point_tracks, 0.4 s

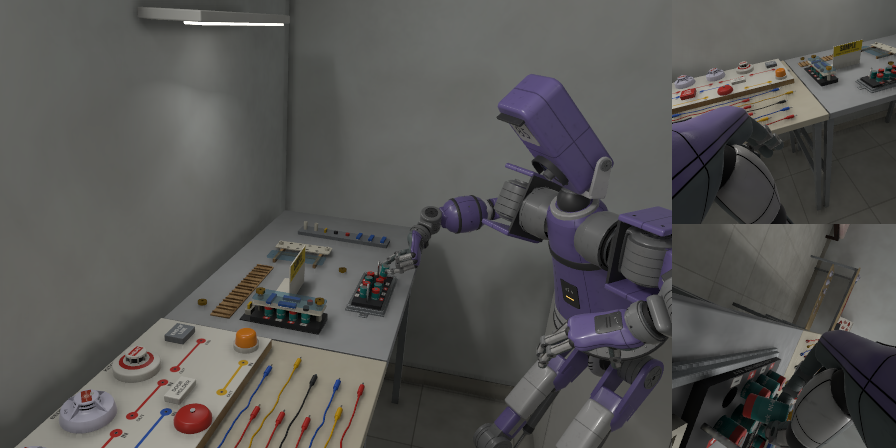R 152 129 1649, -92 38 -9, 30 51 -80, 8, tips 16 31 124, 15 62 126, 7 45 62, -10 44 56. L 417 227 951, 6 71 70, 97 14 -22, 96, tips 15 12 123, 21 -106 124, 4 -106 125, -13 -107 122. Base. Camera 1582, 5 -94 -35
0: (422.9, 250.7, 1.660)
1: (384.5, 263.8, 1.660)
2: (388.0, 269.2, 1.637)
3: (0.016, 0.031, 0.124)
4: (0.015, 0.062, 0.126)
5: (0.007, 0.045, 0.062)
6: (-0.010, 0.044, 0.056)
10: (597.8, 313.5, 0.867)
11: (615.2, 362.0, 0.938)
12: (543.1, 349.2, 0.964)
13: (0.015, 0.012, 0.123)
14: (0.021, -0.106, 0.124)
15: (0.004, -0.106, 0.125)
16: (-0.013, -0.107, 0.122)
base: (0.000, 0.000, 0.000)

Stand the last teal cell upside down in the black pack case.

0: (422.6, 254.3, 1.664)
1: (384.9, 268.2, 1.662)
2: (387.4, 272.1, 1.646)
3: (0.016, 0.042, 0.121)
4: (0.017, 0.051, 0.122)
10: (598.0, 313.5, 0.867)
11: (615.4, 362.0, 0.938)
12: (543.3, 349.2, 0.964)
